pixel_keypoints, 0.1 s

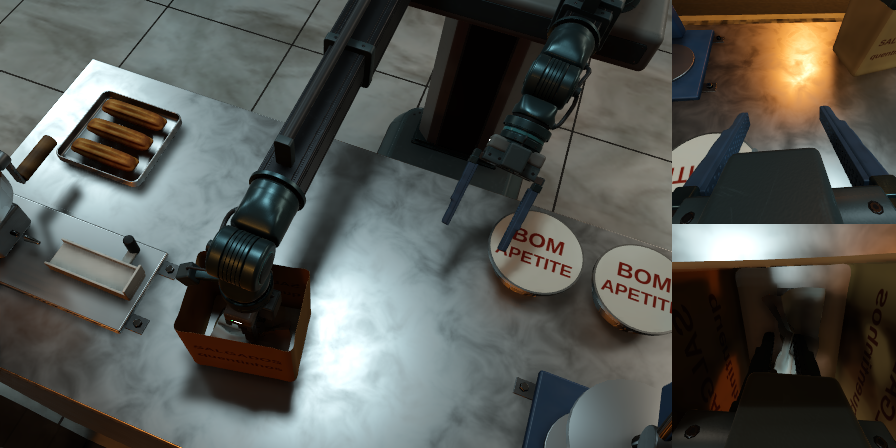R -124 156 894, -5 49 87, -31 82 -48, 22. L 210 9 870, -42 90 13, -90 -43 9, 80. Camera 1775, 3 -50 -87

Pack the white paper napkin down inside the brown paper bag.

R413606500 L675398500608486500669529500
